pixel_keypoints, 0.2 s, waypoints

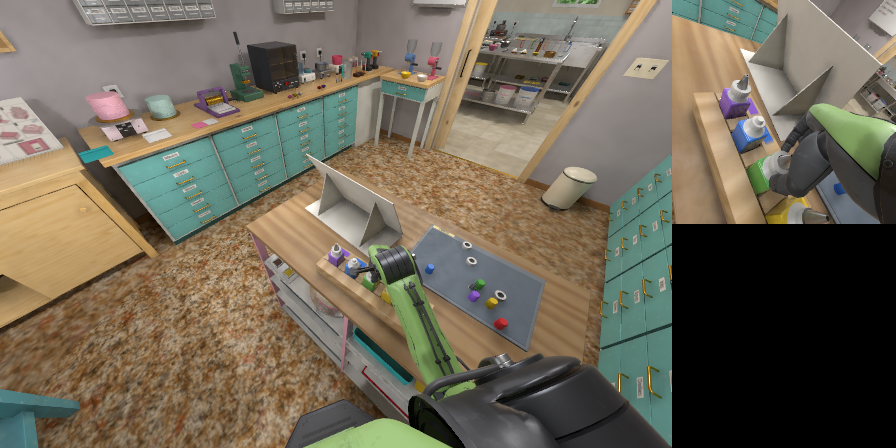R 113 146 684, 0 70 72, 6 -72 69, 22, tips 15 21 124, 15 71 125, 7 45 69, -11 42 61. Base. Head -17 46. Camera 709, 0 -70 -72

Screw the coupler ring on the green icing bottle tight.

R541533500536577505535563495t485504500i514496500m500500499r500500500 B500500500
